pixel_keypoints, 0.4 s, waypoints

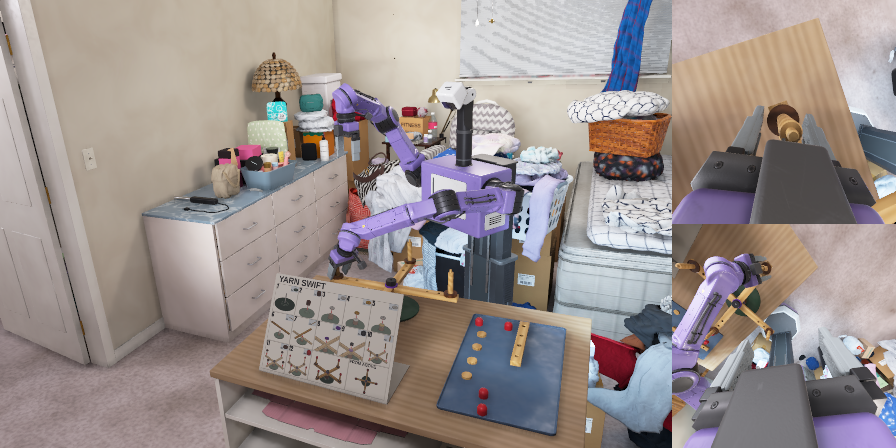R 44 -253 1934, 6 94 34, -52 -27 81, 94. L 6 183 1983, -22 70 68, 82 -24 51, 55. Base. Camera 1770, -6 -94 -34

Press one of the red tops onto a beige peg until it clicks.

R509347500 L509500466509531467493539464 B500500500
